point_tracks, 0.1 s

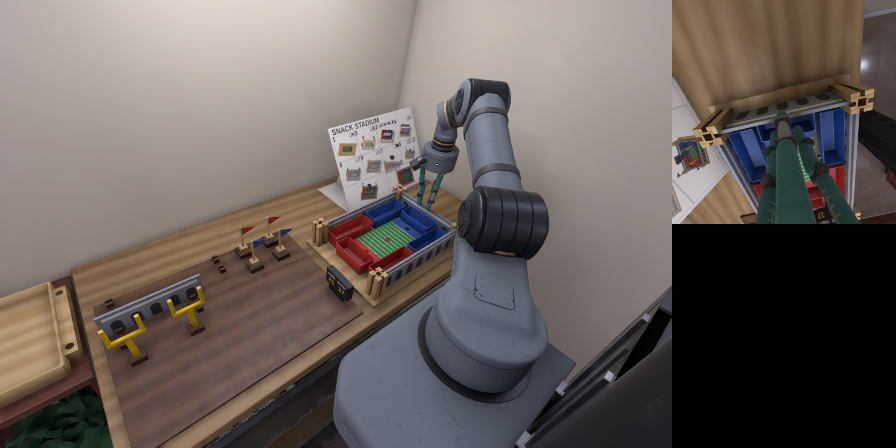R 295 -69 1087, -6 77 64, 93 28 -24, 27. Base. Camera 719, 6 -77 -63
0: (434.4, 169.9, 1.011)
1: (418.1, 200.0, 1.093)
2: (432.4, 203.7, 1.081)
base: (0.000, 0.000, 0.000)

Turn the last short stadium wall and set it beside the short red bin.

0: (422.2, 167.3, 0.976)
1: (406.3, 198.9, 1.056)
2: (421.1, 202.2, 1.047)
